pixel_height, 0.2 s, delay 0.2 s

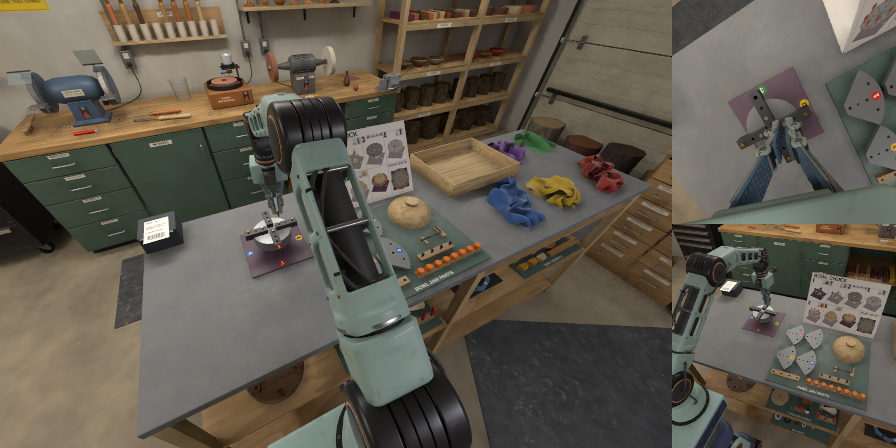R -191 551 669, -2 100 7, 97 0 22, 6. Base. Camera 716, 0 68 73, 100 0 0

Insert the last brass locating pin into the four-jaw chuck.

R261197169502493501494 B500500500
